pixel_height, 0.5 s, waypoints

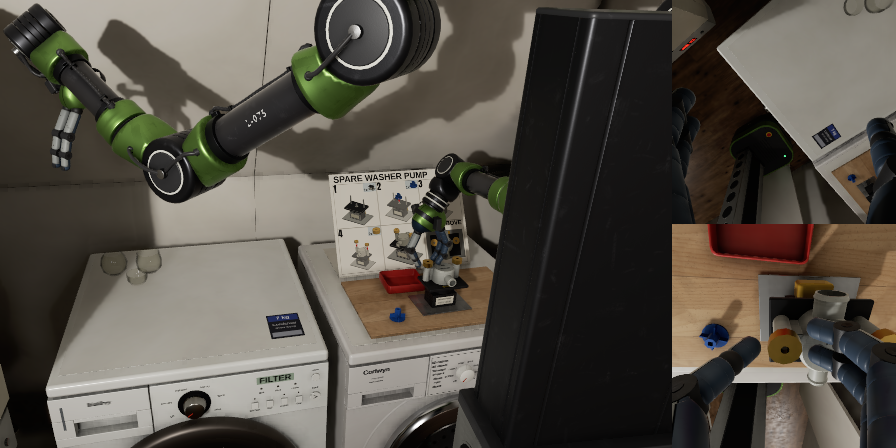R 255 636 1253, 7 100 2, 91 -7 40, 36, tips 0 -27 146, 12 26 147, -12 26 146. L -464 305 1034, -3 99 10, 45 -7 89, 126, tips 0 75 145, 12 -74 147, -12 -74 147. Base. Camera 772, 1 40 92, 100 -3 0

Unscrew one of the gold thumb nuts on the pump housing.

R426259135501616502501t500500500i500500500m500500500 L092148467 B500500500
